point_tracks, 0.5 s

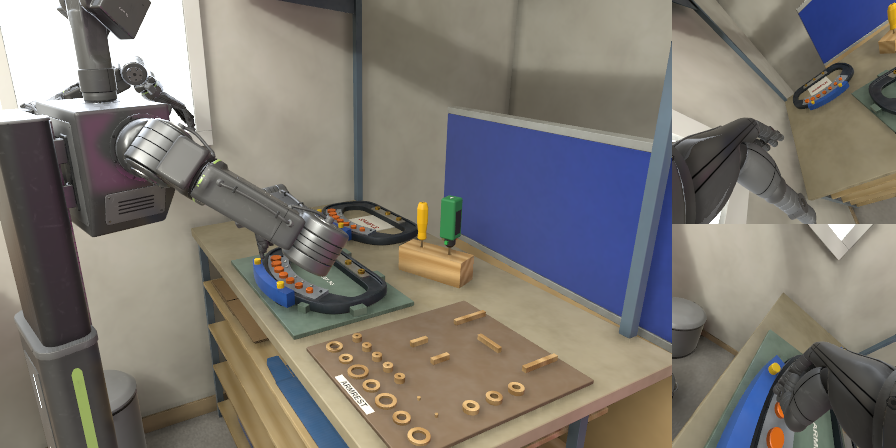R -186 80 1331, 1 93 36, -31 -34 89, 0, tips 18 37 68, 15 40 104, 5 37 62, -9 34 56, -19 33 51. L -472 -279 1549, 3 94 33, -75 24 -62, 81, tips 13 10 103, 18 -89 104, 3 -90 105, -11 -90 102, -24 -88 86. Base. Camera 609, -2 -94 -33
0: (259.5, 210.1, 1.288)
1: (263.0, 256.0, 1.322)
2: (261.6, 252.9, 1.340)
3: (0.018, 0.037, 0.068)
4: (0.015, 0.040, 0.104)
5: (0.005, 0.037, 0.062)
6: (-0.009, 0.034, 0.056)
7: (-0.019, 0.033, 0.051)
10: (171.0, 87.5, 1.509)
11: (160.1, 131.3, 1.518)
12: (191.8, 127.0, 1.580)
13: (0.013, 0.010, 0.103)
14: (0.018, -0.089, 0.104)
15: (0.003, -0.090, 0.105)
16: (-0.011, -0.090, 0.102)
17: (-0.024, -0.088, 0.086)
base: (0.000, 0.000, 0.000)

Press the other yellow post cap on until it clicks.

0: (273.9, 219.8, 1.207)
1: (275.6, 267.5, 1.246)
2: (273.8, 263.7, 1.264)
3: (0.018, 0.038, 0.068)
5: (0.005, 0.036, 0.063)
10: (170.9, 87.6, 1.508)
11: (160.1, 131.4, 1.517)
12: (191.8, 127.0, 1.580)
